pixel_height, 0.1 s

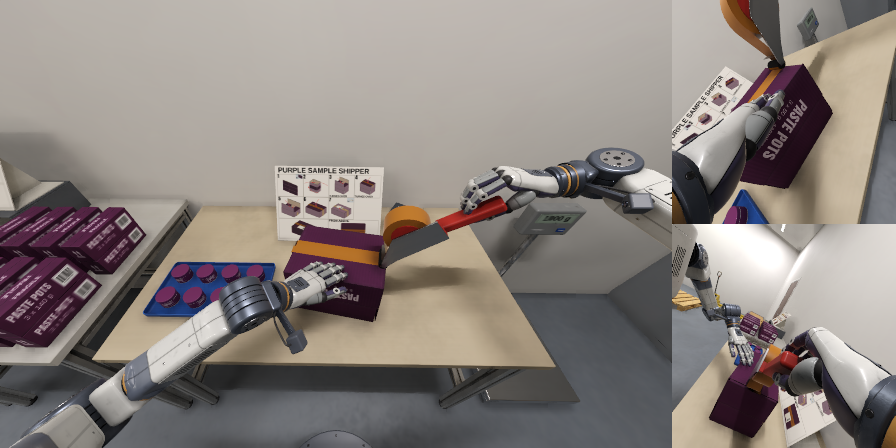R 287 298 354, -63 78 -6, -78 -61 16, 17, tips 16 35 124, 21 66 125, 4 67 124, -12 63 121, -28 65 110. L -46 527 275, 12 98 13, -67 18 -72, 30, tips 56 -104 74, 27 -143 98, 4 -154 101, -18 -144 98, -40 -122 85. Base. Head 0 43. Camera 687, 0 68 73, 100 0 0

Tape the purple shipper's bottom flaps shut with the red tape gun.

R475212387503500515485t502529487i499476491m500490496r500501500l500500500 L316306148493500505485t500500500i500503504m503515515r499504504l500499500 B500500500 E501500
